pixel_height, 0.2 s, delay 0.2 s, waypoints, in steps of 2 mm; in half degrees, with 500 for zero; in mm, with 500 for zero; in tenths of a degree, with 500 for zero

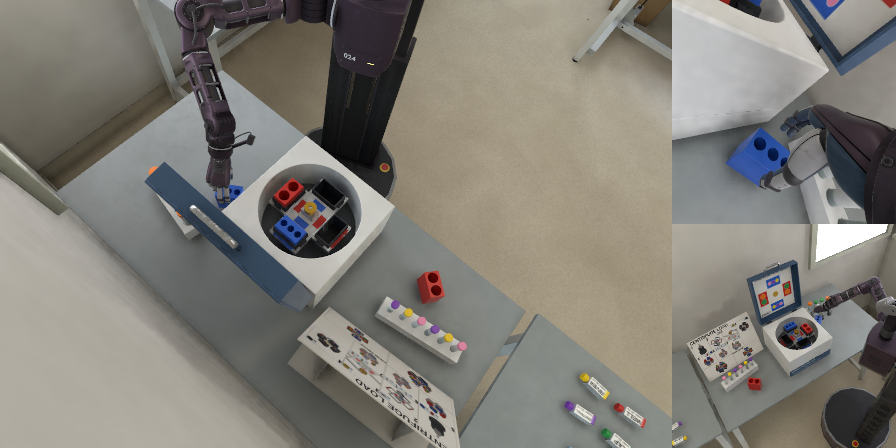R -209 1089 553, 0 100 0, -9 0 -100, 64, tips 12 1 105, 20 78 105, 5 77 105, -8 34 55, -18 32 50. Base. Camera 1932, 9 92 38, 100 -10 0

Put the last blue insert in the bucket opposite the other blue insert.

R227187421500500500501t500500500i500500500m500501500r500500499l500500500 B500500500
